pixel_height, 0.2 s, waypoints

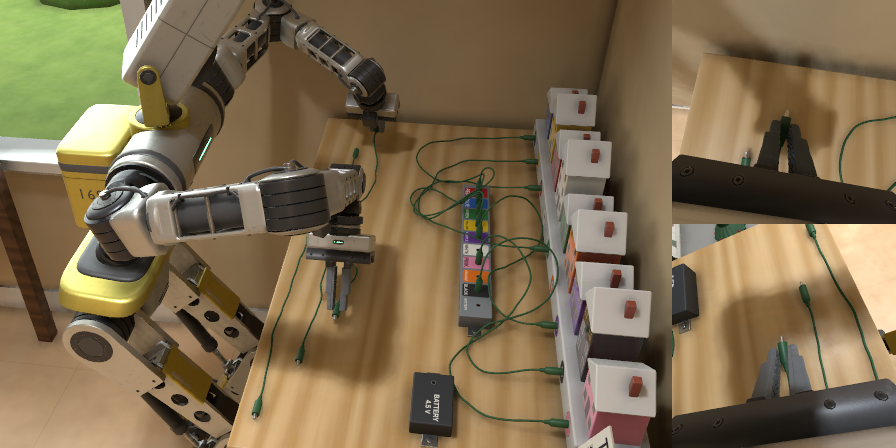R -12 905 952, -8 81 -57, -98 6 21, 11. L 82 898 1537, 14 85 51, 97 0 -25, 11. Base. Camera 951, -1 61 79, 100 2 0

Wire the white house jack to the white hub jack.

R346288067515512487489 L386117091500519500489 B500500500
